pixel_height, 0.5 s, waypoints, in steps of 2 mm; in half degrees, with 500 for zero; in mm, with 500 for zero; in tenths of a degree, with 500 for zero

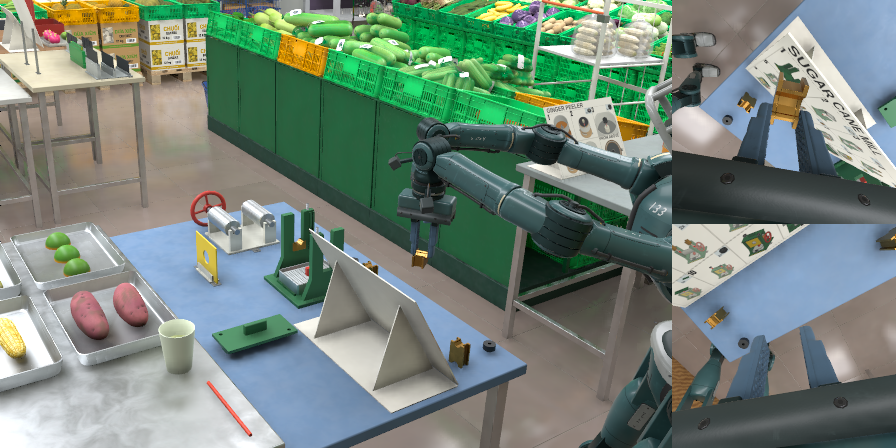R 238 699 1675, -1 100 0, -27 0 96, 31. L 201 659 1393, 0 100 1, -93 -1 37, 24. Base. Camera 1861, 1 40 92, 100 -3 0

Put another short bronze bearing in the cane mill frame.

R423214581500500499500 L422248602500499500476 B495481511
